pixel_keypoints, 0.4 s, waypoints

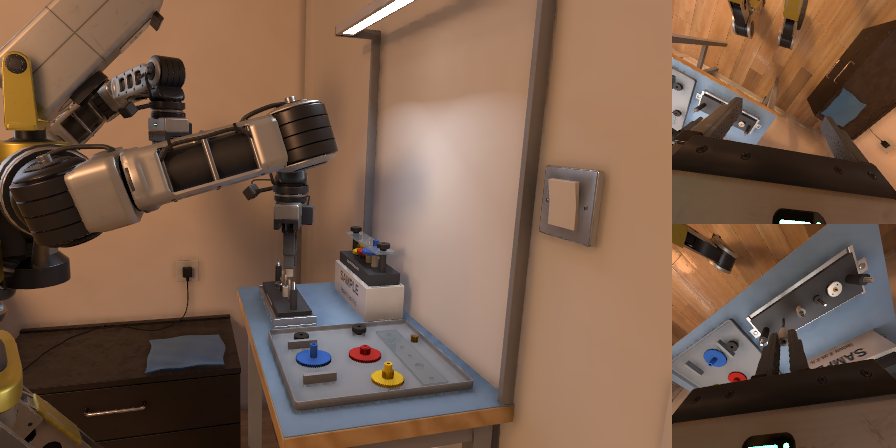R -91 74 979, -3 98 18, 6 -18 98, 13. L -343 -96 1020, -3 98 18, -59 -17 79, 110. Base. Camera 1168, 3 -98 -18

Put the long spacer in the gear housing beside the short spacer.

R454473501453564507454561494 L332341500324425500345434500 B501500500
